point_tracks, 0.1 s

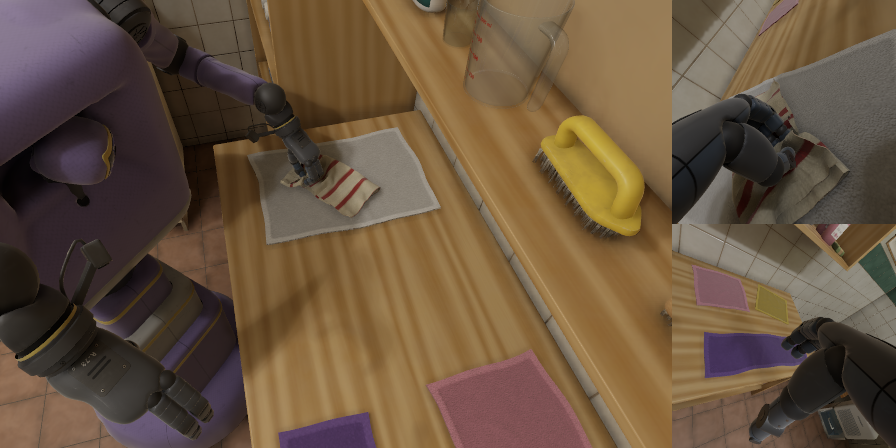R -187 183 471, 0 60 80, 86 40 -31, 83, tips 17 -11 104, 26 92 107, 7 92 107. L -78 -118 1090, 1 61 79, -80 -46 37, 2, tips 18 -37 100, 26 -55 104, 7 -55 104. Camera 821, 0 -61 -80
0: (115.1, 352.6, 0.376)
1: (125.9, 369.8, 0.487)
2: (196.8, 420.0, 0.456)
3: (0.017, -0.011, 0.104)
4: (0.026, 0.092, 0.107)
5: (0.007, 0.092, 0.107)
10: (300.0, 138.1, 0.995)
11: (300.2, 173.3, 1.094)
12: (307.1, 177.1, 1.086)
13: (0.018, -0.037, 0.100)
14: (0.026, -0.055, 0.104)
15: (0.007, -0.055, 0.104)

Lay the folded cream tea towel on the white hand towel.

0: (114.7, 352.7, 0.376)
1: (125.7, 369.8, 0.487)
2: (196.6, 420.1, 0.455)
10: (300.9, 138.7, 0.994)
11: (295.0, 170.5, 1.101)
12: (314.4, 181.1, 1.077)
13: (0.016, -0.007, 0.106)
14: (0.026, -0.067, 0.108)
15: (0.007, -0.067, 0.108)
